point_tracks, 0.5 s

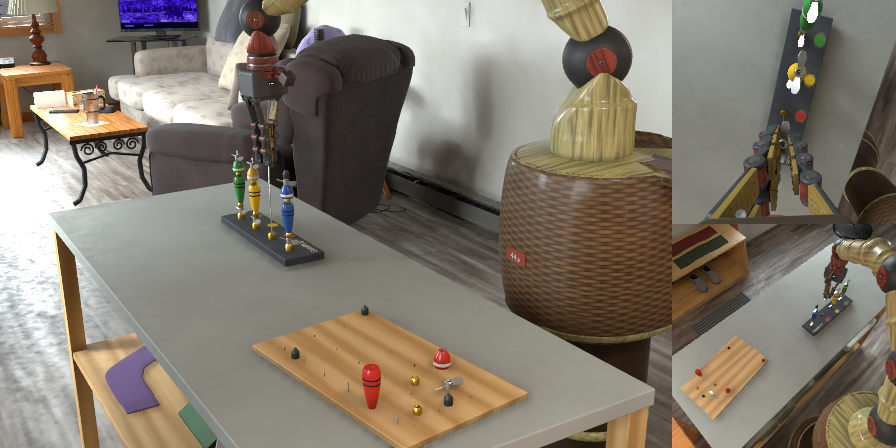R -142 -146 1805, 3 95 31, 72 -24 65, 9. Base. Camera 628, -3 -95 -31
0: (263.7, 95.7, 1.768)
1: (261.5, 154.3, 1.796)
2: (272.2, 151.7, 1.815)
base: (0.000, 0.000, 0.000)

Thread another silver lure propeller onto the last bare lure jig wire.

0: (264.4, 100.9, 1.771)
1: (263.8, 158.8, 1.802)
2: (271.2, 157.0, 1.815)
